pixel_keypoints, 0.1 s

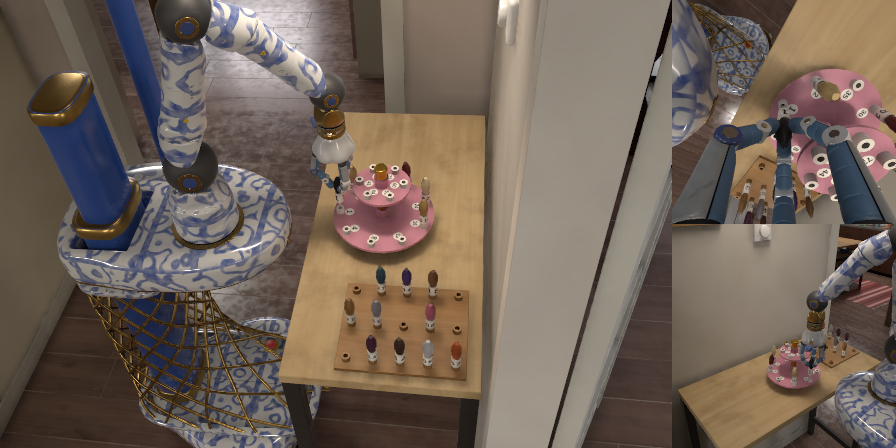R 4 -92 1621, 9 68 73, 99 0 -12, 13, tips 0 -15 146, 12 7 147, -13 8 146. Base. Camera 2070, -9 -68 -73

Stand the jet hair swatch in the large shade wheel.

R496380504495441503505441504t500508496i490494495m511494494 B500500500
